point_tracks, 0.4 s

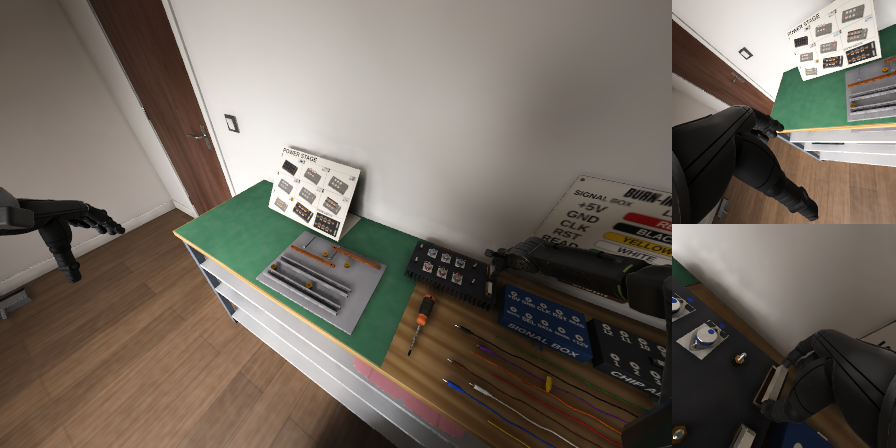R 517 149 734, -2 75 66, 50 -56 66, 28, tips 13 12 104, 13 68 105, 5 38 52, -9 35 47, -18 35 43. L -377 41 353, 0 76 65, 13 64 -75, 81, tips 13 10 103, 18 -89 104, 3 -90 105, -11 -90 102, -24 -88 86. Base. Camera 665, 0 -76 -65
0: (512.3, 243.1, 0.656)
1: (492.3, 273.8, 0.718)
2: (492.9, 263.5, 0.750)
3: (0.013, 0.012, 0.104)
4: (0.013, 0.068, 0.105)
5: (0.005, 0.038, 0.052)
6: (-0.009, 0.035, 0.047)
7: (-0.018, 0.035, 0.043)
10: (28.3, 182.1, 0.275)
11: (71.8, 275.3, 0.315)
12: (115.4, 228.0, 0.391)
13: (0.013, 0.010, 0.103)
14: (0.018, -0.089, 0.104)
15: (0.003, -0.090, 0.105)
16: (-0.011, -0.090, 0.102)
17: (-0.024, -0.088, 0.086)
base: (0.000, 0.000, 0.000)

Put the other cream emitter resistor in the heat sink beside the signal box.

0: (511.5, 243.0, 0.656)
1: (491.7, 271.9, 0.724)
2: (492.1, 265.0, 0.745)
3: (0.014, 0.025, 0.102)
4: (0.014, 0.056, 0.104)
10: (28.3, 182.1, 0.275)
11: (71.8, 275.3, 0.315)
12: (115.5, 228.0, 0.391)
